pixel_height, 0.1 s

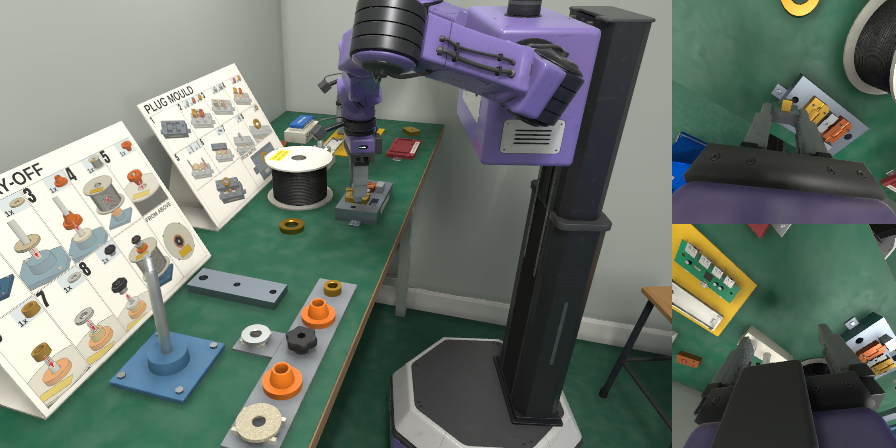R 48 449 1337, 0 100 0, 60 0 -80, 94. L 45 467 1025, 0 100 -1, -14 1 99, 35. Base. Camera 553, 0 48 88, 100 1 0

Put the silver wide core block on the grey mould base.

R354131104 L370182082501539500465 B500500500
